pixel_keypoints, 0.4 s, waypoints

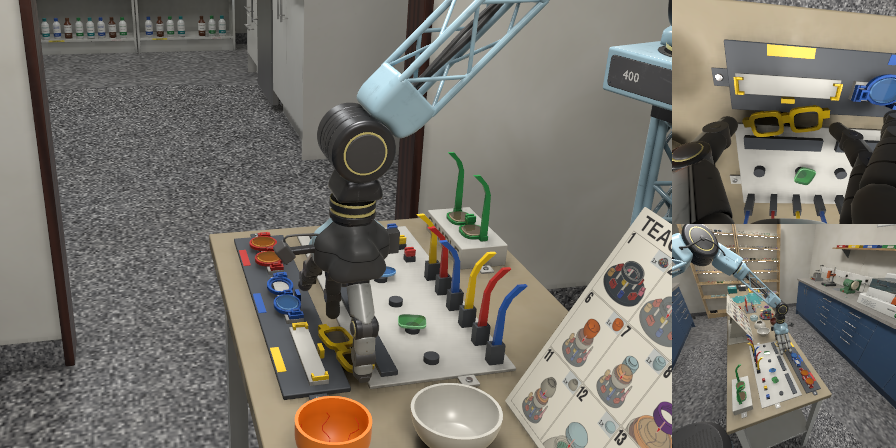R 15 150 1122, -3 90 43, -26 -42 87, 127, tips 0 -76 176, 30 125 157, 0 74 178, -30 125 157. Base. Camera 630, 3 -91 -41

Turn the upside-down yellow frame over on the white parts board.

R513561506526722504495633507t500501500i500500500m500500500r500500500 B500500500
